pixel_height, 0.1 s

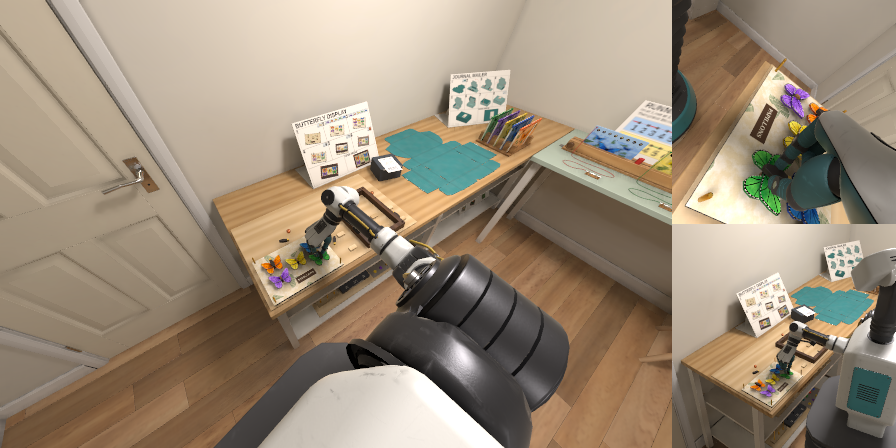R -58 683 463, -3 100 0, -84 -2 -54, 1, tips 16 35 125, 16 57 126, 6 45 63, -10 42 56, -22 41 51. Base. Head -46 49. Camera 739, 0 75 66, 100 0 0

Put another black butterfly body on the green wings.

R319252052500500500499t500510497i502489497m500500500r500500500l500500500 B500500500
